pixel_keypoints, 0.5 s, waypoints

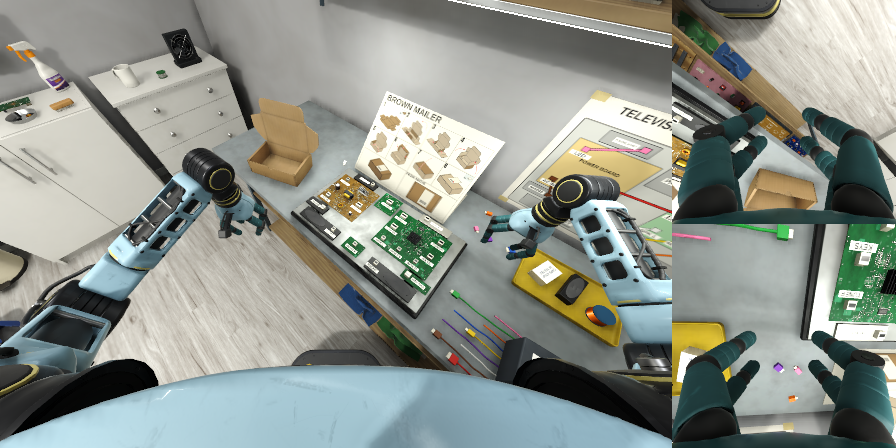R 454 53 620, -11 52 85, -77 -58 25, 57, tips 19 -36 131, 19 37 131, -19 36 131, -19 -36 131. L -239 5 618, 0 48 88, -100 0 0, 37, tips 18 27 131, 19 -27 131, -19 -27 131, -19 27 131. Base. Head 0 56. Camera 668, 0 -56 -83

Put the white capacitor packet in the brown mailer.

R788515462755569445724531484t500500500i500500500m500500500r500500500 L392465495400501496420501496t500501499i500499500m500500500r500500500 B500500500 E499500
